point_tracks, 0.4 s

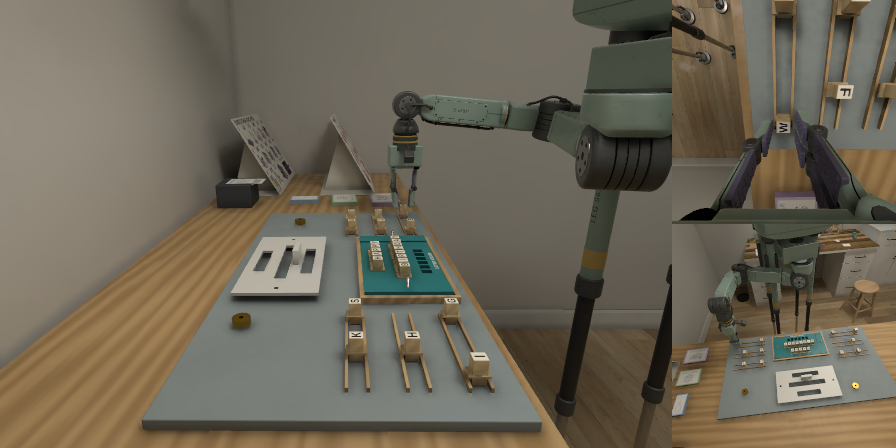R 180 -64 1124, 1 96 29, -100 1 2, 28. Base. Camera 340, -2 -95 -30
0: (403.6, 154.3, 1.089)
1: (411.1, 199.1, 1.124)
2: (393.0, 199.3, 1.125)
base: (0.000, 0.000, 0.000)

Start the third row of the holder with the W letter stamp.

0: (403.5, 157.5, 1.091)
1: (411.0, 202.2, 1.126)
2: (392.9, 202.3, 1.127)
